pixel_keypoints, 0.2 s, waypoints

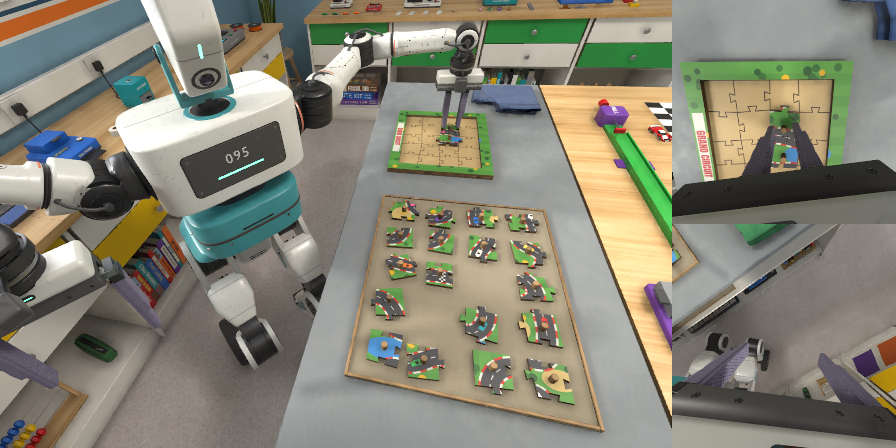R -331 174 476, 8 70 71, -81 47 -36, 128. L 383 -337 1112, 8 70 71, 99 1 -12, 32. Base. Camera 628, -8 -70 -71

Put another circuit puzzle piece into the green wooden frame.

R210613500 L635308406635365412617365416 B499500500
